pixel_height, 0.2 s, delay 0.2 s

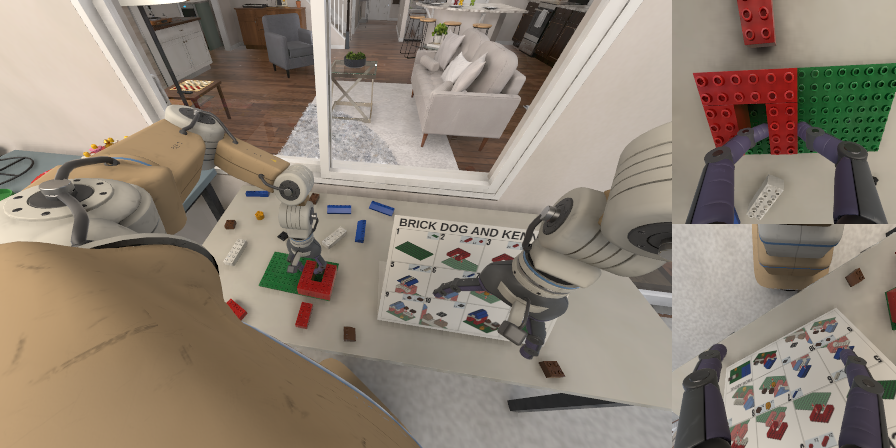R 247 396 134, 0 100 0, -74 0 67, 126, tips 0 -74 146, 0 74 147. L -83 595 348, 2 100 0, -98 2 22, 26, tips 0 21 145, 0 -22 146. Base. Head 42 48. Camera 639, 0 75 67, 100 0 0

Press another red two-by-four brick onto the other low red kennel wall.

R479318243500500500500 L307263063500500500517t500510500i500491500 B500500500 E499500
